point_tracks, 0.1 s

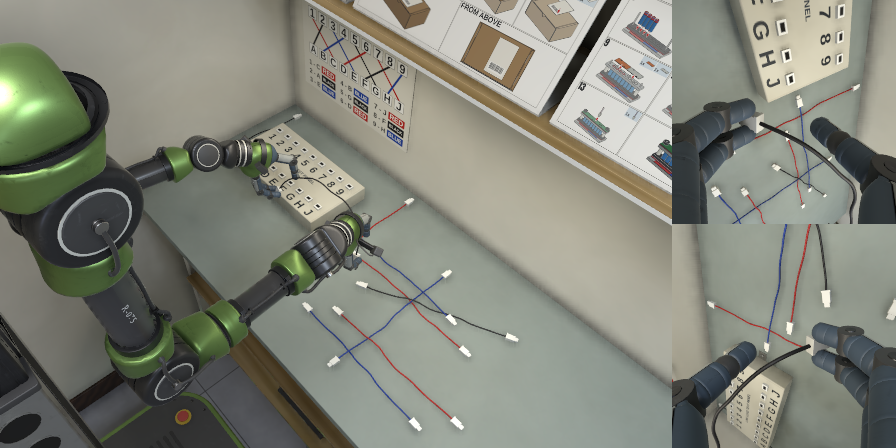R 51 47 1338, 26 24 94, -44 89 -10, 44, tips 0 -31 145, 12 30 146, -12 30 146. L -124 -100 1462, 47 42 78, 79 -59 -16, 44, tips 0 30 146, 12 -31 147, -12 -30 147. Base. Camera 1218, 0 -65 -76
0: (345.1, 232.3, 1.226)
1: (364.7, 231.5, 1.342)
2: (352.0, 257.6, 1.335)
3: (0.000, -0.031, 0.145)
4: (0.012, 0.030, 0.146)
5: (-0.012, 0.030, 0.146)
10: (254.9, 156.6, 1.368)
11: (293.7, 173.6, 1.457)
12: (273.0, 189.5, 1.467)
13: (0.000, 0.030, 0.146)
14: (0.012, -0.031, 0.147)
15: (-0.012, -0.030, 0.147)
base: (0.000, 0.000, 0.000)

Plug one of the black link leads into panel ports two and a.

0: (344.0, 233.2, 1.224)
1: (359.5, 241.0, 1.338)
2: (355.3, 249.6, 1.335)
3: (0.000, -0.001, 0.133)
4: (0.012, 0.007, 0.139)
5: (-0.012, 0.007, 0.139)
10: (253.8, 157.5, 1.367)
11: (290.9, 175.9, 1.456)
12: (273.8, 189.0, 1.465)
13: (0.000, 0.021, 0.144)
14: (0.012, -0.024, 0.146)
15: (-0.012, -0.023, 0.146)
